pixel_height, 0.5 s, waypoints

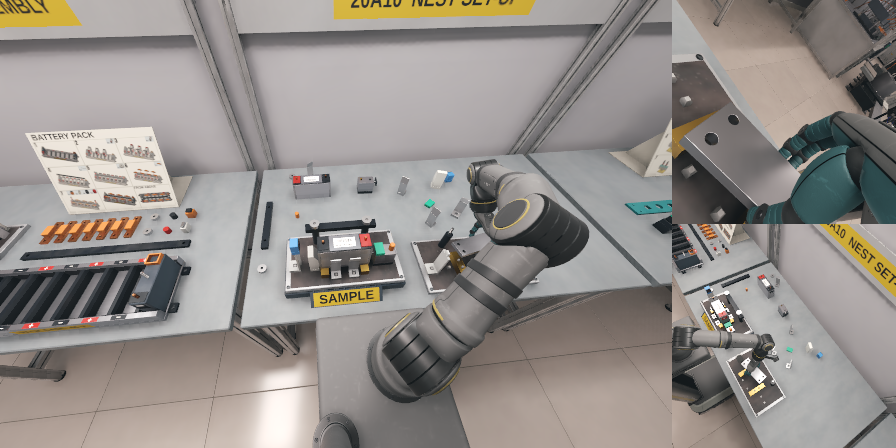R 434 577 369, 0 100 0, 32 0 -95, 44, tips 13 11 105, 17 68 106, 4 68 105. Base. Head -6 53. Camera 691, 0 80 61, 100 0 0

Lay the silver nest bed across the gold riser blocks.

R483257072500525500485t502528494i500482497m500490498 B500500500
